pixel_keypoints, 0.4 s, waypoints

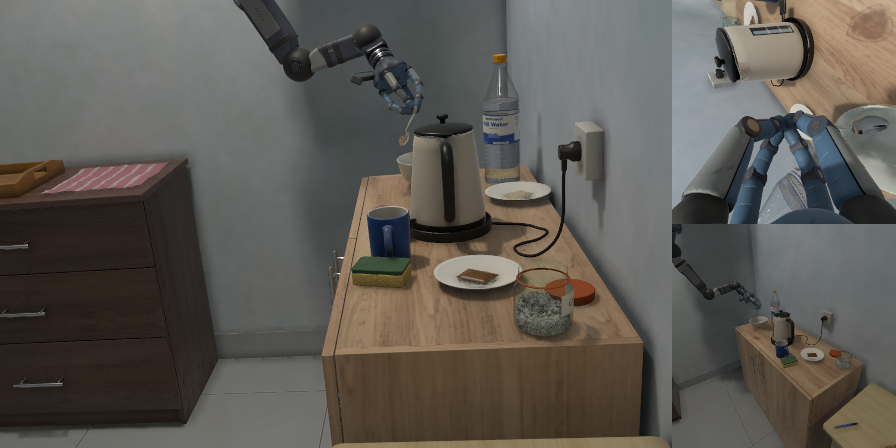R 179 -277 1639, 39 77 -50, 55 24 80, 0, tips 0 -7 147, 9 0 147, -1 9 147, -9 1 147. Base. Camera 497, -10 -94 -31

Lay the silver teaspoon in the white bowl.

R586309518601374539603376539t500517489i475500483m501475483r524498484 B500500500
